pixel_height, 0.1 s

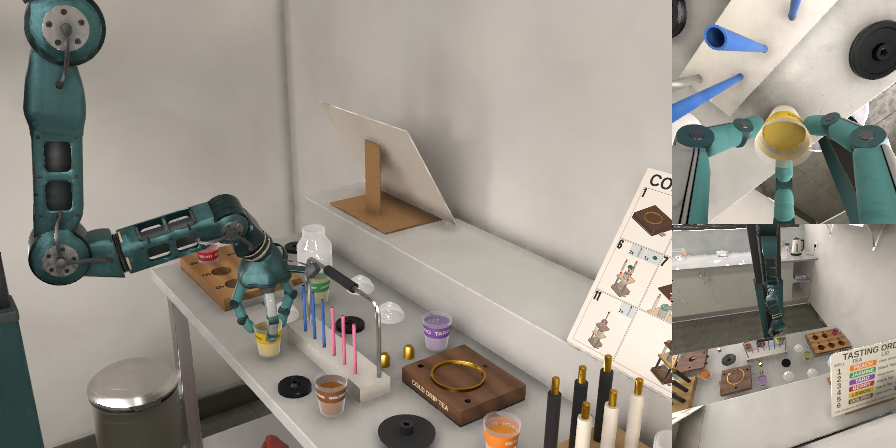R -146 680 1243, 0 100 0, -70 0 -72, 45, tips 0 -31 152, 27 15 152, -27 16 152. Base. Camera 736, -1 36 93, 100 3 0

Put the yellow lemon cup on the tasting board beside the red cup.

R263316067500496500485t500507498i490494496m510494496 B500500500
